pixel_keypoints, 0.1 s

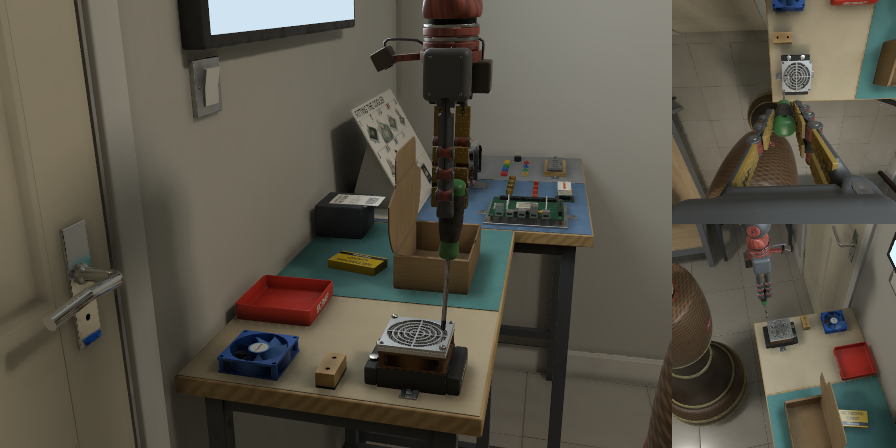R 137 -34 849, 3 95 31, 27 -31 91, 31. Camera 506, -3 -95 -30

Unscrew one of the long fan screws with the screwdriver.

R612333506608485512612471500
